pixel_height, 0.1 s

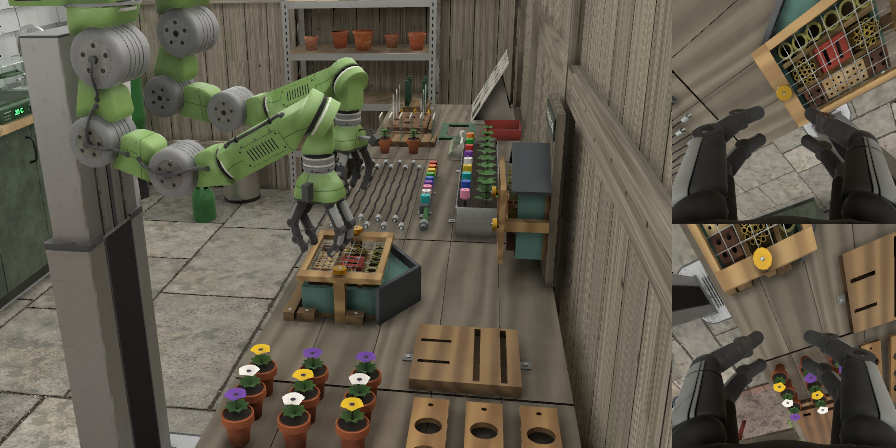R -42 545 1342, 1 100 0, 87 -1 -50, 44, tips 19 -30 146, 18 30 147, -18 29 146, -18 -30 146. L 17 544 1703, 0 100 0, -69 0 -72, 44, tips 19 30 146, 18 -30 146, -18 -30 147, -18 30 146. Base. Camera 771, -1 35 94, 100 3 0

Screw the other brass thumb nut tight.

done
